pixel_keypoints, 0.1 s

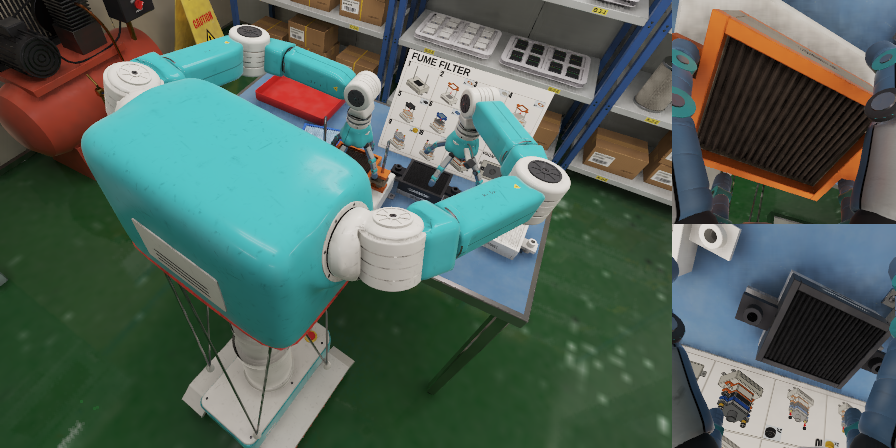R 312 -145 1041, -6 60 79, -67 -62 42, 126, tips 0 -86 114, 86 0 115, 0 86 115, -86 0 115. L 46 -173 1047, -7 61 79, 71 -53 47, 126, tips 0 75 121, 77 0 121, 0 -76 121, -79 0 120. Base. Camera 836, 6 -61 -79

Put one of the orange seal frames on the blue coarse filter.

R647378472653455473609408476t500500500i501500500m500501499r500500500 L521350500533387498498421502t500493502i487500503m500512502r511500504 B500500500
